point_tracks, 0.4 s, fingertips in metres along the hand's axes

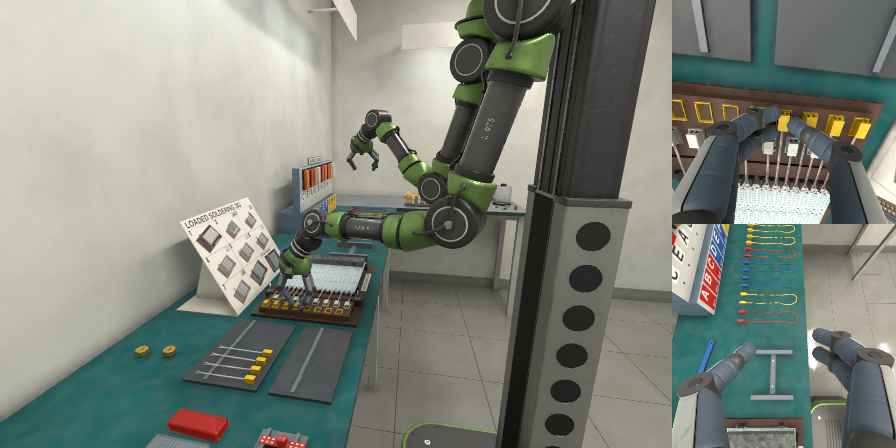R 117 -241 1459, 14 61 78, 99 -4 -15, 62, tips 0 -40 146, 12 39 146, -12 39 147. L -109 216 962, 0 97 23, -98 -4 19, 7, tips 0 12 145, 12 -12 146, -12 -12 146. Base. Camera 481, 0 -97 -24
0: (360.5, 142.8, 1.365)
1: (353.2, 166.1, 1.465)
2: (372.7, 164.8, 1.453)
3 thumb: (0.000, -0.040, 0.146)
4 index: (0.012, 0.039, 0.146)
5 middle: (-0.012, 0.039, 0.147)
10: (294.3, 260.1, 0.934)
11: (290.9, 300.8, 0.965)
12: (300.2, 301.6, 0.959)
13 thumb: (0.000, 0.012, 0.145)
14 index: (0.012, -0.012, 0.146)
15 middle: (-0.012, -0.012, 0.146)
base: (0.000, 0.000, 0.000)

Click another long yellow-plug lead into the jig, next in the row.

0: (360.3, 142.9, 1.366)
1: (353.0, 166.1, 1.465)
2: (372.6, 164.9, 1.453)
3 thumb: (0.000, -0.040, 0.145)
10: (293.8, 255.7, 0.930)
11: (289.7, 296.7, 0.961)
12: (300.7, 297.6, 0.955)
13 thumb: (0.000, 0.014, 0.145)
14 index: (0.012, -0.014, 0.146)
15 middle: (-0.012, -0.015, 0.146)
